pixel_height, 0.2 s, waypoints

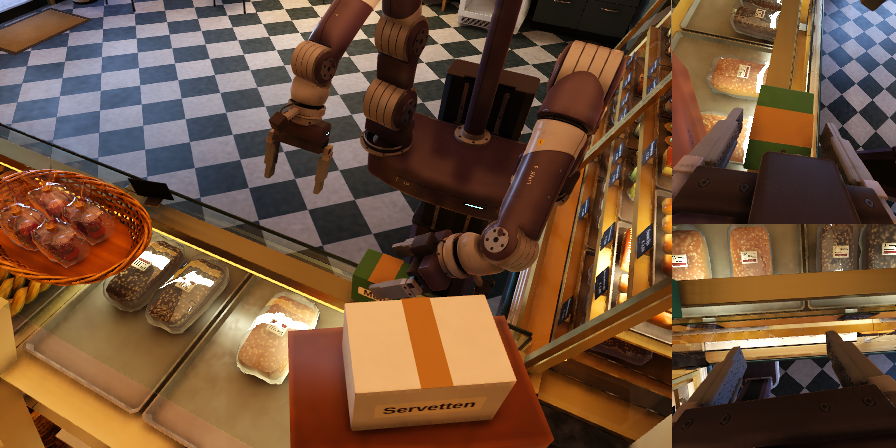R -72 599 708, -19 94 -28, -93 -8 35, 94. L 108 644 515, -66 67 33, 45 1 89, 94. Camera 724, 1 72 70, 100 -2 0

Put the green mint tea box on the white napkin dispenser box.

R293177125 L389281046500500500501
